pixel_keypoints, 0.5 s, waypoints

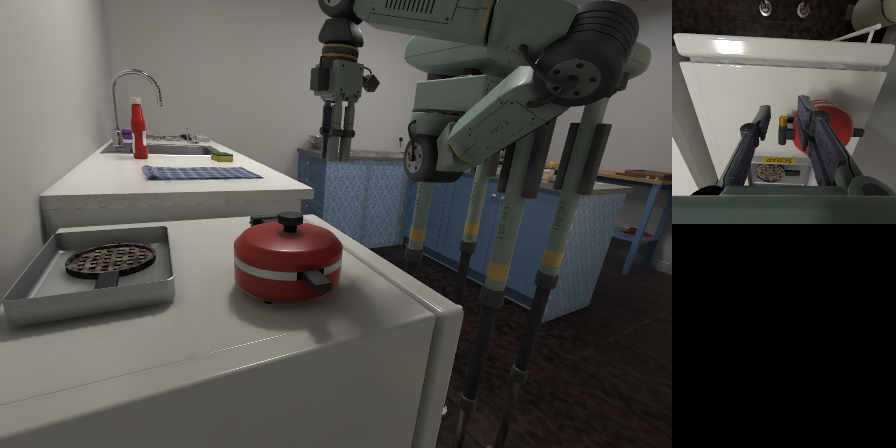R -7 -138 611, -9 95 29, 51 29 -81, 34. Base. Camera 1094, 8 -95 -29

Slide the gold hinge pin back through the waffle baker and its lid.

R502286502489387502504391502
